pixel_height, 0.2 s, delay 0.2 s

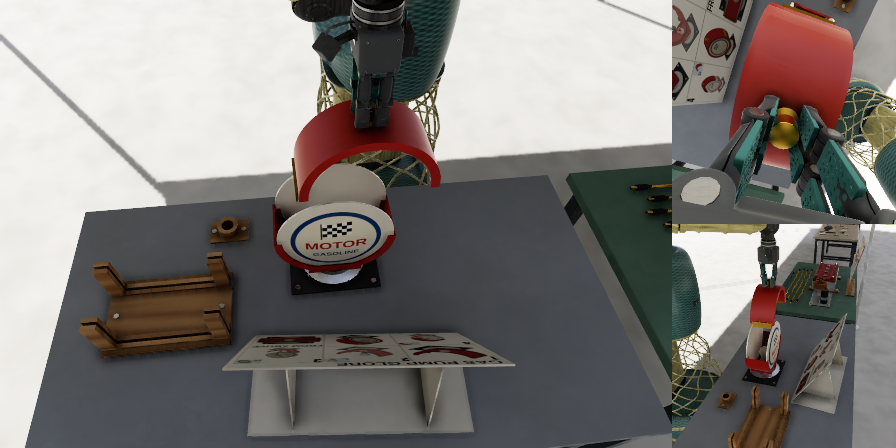R 55 462 538, 1 100 0, -14 0 99, 23. Camera 913, 1 82 57, 100 -1 0

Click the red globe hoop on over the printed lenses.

R334136388500503501477
